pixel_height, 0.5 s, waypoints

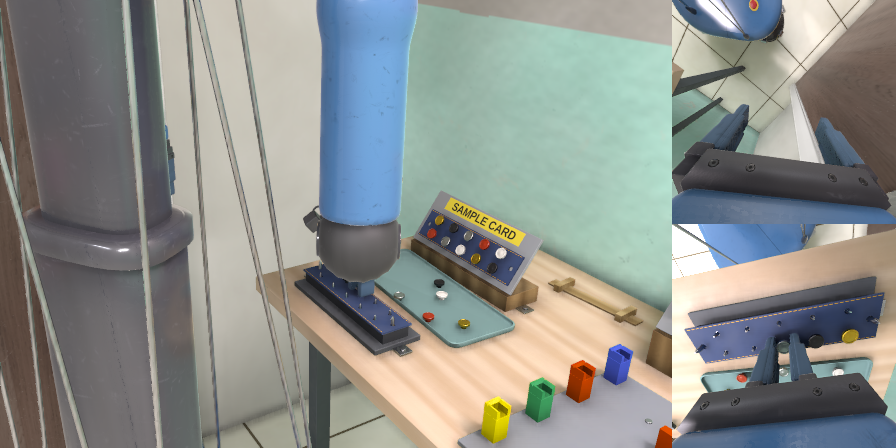R 54 569 1042, 1 100 0, -53 0 85, 19. L -361 480 1267, 1 100 0, -90 0 44, 94. Base. Camera 617, 1 40 92, 100 -2 0

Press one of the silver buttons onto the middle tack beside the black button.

R360289037499501501481 L146184136500500500500 B500500500
